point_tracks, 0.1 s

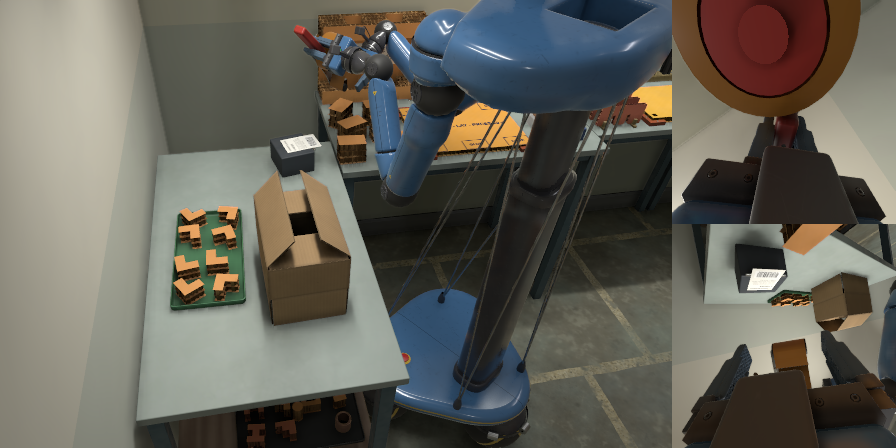R 31 -450 1736, -58 77 -25, 77 44 -46, 94. L -67 -497 1538, -80 -41 44, -44 90 3, 26. Base. Camera 1048, 3 -75 -66
0: (366.6, 53.6, 1.765)
1: (331.0, 74.6, 1.762)
2: (359.2, 86.0, 1.709)
10: (346.0, 56.8, 1.485)
11: (307.5, 52.3, 1.538)
12: (314.8, 37.3, 1.537)
base: (0.000, 0.000, 0.000)

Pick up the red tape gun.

0: (366.8, 52.8, 1.763)
1: (331.1, 73.8, 1.760)
2: (359.4, 85.2, 1.707)
10: (346.4, 55.4, 1.483)
11: (310.0, 46.7, 1.535)
12: (313.1, 40.2, 1.535)
